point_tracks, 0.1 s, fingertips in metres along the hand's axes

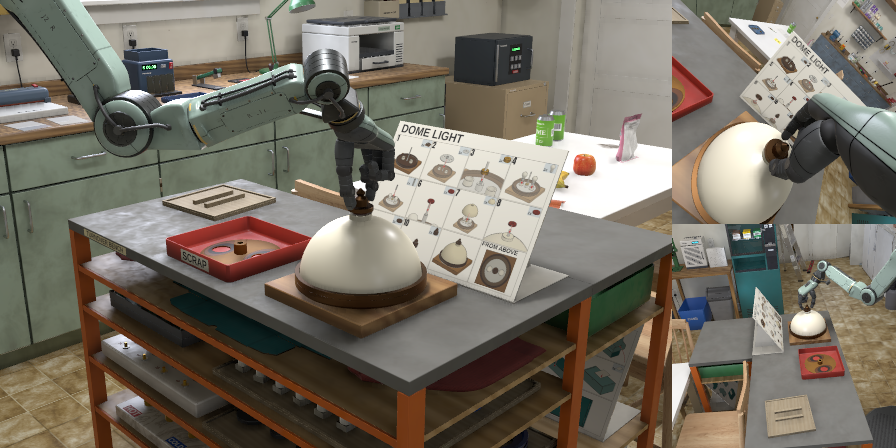R 45 -52 1451, 1 95 31, 59 -26 76, 24, tips 20 26 149, 20 87 150, 8 52 89, -13 48 79. Base. Camera 606, -1 -95 -31
0: (359.5, 129.5, 1.414)
1: (352.7, 197.3, 1.434)
2: (366.6, 191.7, 1.468)
3 thumb: (0.020, 0.026, 0.149)
4 index: (0.020, 0.087, 0.150)
5 middle: (0.008, 0.052, 0.089)
6 ring: (-0.013, 0.048, 0.079)
base: (0.000, 0.000, 0.000)

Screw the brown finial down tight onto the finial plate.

0: (360.0, 129.1, 1.413)
1: (356.6, 197.3, 1.431)
2: (362.7, 190.8, 1.471)
3 thumb: (0.020, 0.027, 0.149)
4 index: (0.019, 0.086, 0.150)
5 middle: (0.007, 0.053, 0.089)
